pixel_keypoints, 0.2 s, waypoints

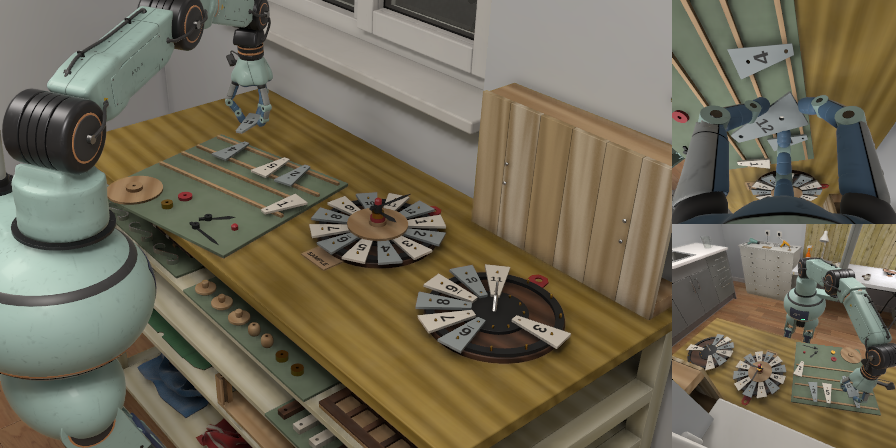R -193 -253 2101, 0 86 51, 99 -7 11, 39, tips 0 -27 146, 23 13 146, -25 14 146. Base. Camera 974, 0 -86 -51

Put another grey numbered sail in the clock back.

R415267500408340500427338500t500510496i488493495m513491494 B500497500
